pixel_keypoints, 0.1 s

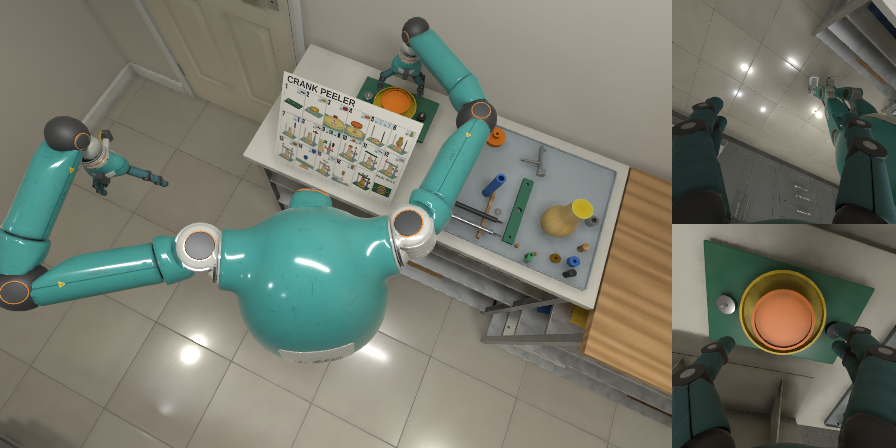R 208 -440 1201, -1 29 96, 99 14 -3, 110, tips 0 -65 145, 12 63 147, -12 63 146. L -511 -98 925, 0 30 95, 100 -8 3, 126, tips 0 75 145, 12 -74 147, -12 -74 147. Base. Camera 1131, 0 -30 -95

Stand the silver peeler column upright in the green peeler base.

R570259500541294500583301500t500499500i500500500m500501500 L269408500 B500504500
